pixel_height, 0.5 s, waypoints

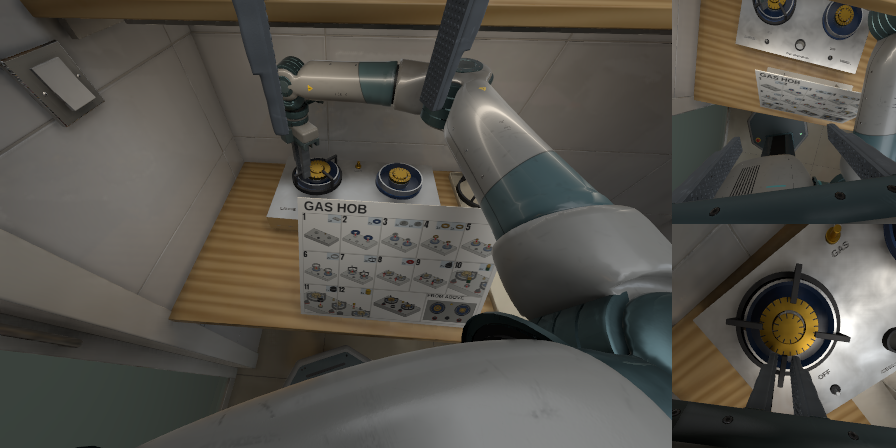R -101 464 551, 0 100 0, 63 0 -78, 20. L 21 90 196, 1 100 0, 96 -1 27, 128. Base. Camera 585, 0 80 60, 100 0 0

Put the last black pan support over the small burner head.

R322161160500499500500 L359101495500500500500 B500500500
